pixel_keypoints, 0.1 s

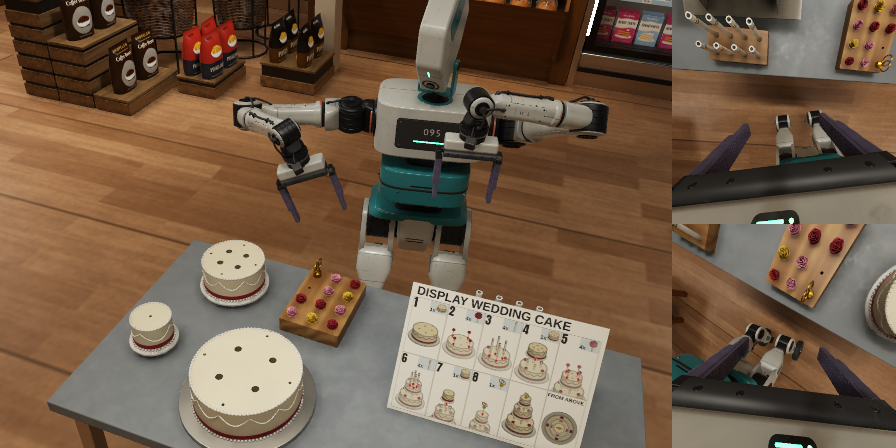R -45 -37 1746, 32 77 56, -95 25 20, 128. L 328 -77 1622, -4 81 59, -99 -11 8, 128. Base. Camera 1979, 4 -81 -59

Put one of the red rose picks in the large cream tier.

R487427497525469502475490494 L631395500595450500652459500 B500500500
